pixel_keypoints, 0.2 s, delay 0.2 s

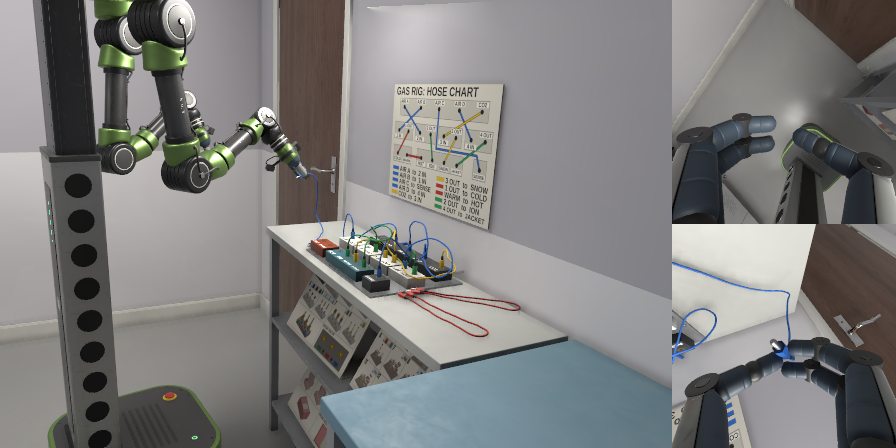R -108 -164 1757, 40 52 75, -50 -56 66, 1, tips 0 -10 129, 12 12 132, -12 4 129. L -512 -222 1959, -13 83 55, 86 37 -36, 16, tips 0 17 130, 12 -16 131, -12 -16 130. Base. Camera 1334, 3 -97 -24

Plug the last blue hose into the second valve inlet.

R461350500474382508472380504t500502499i500493496m500500500 L363367500368414499359407501t500500500i500501500m500501500
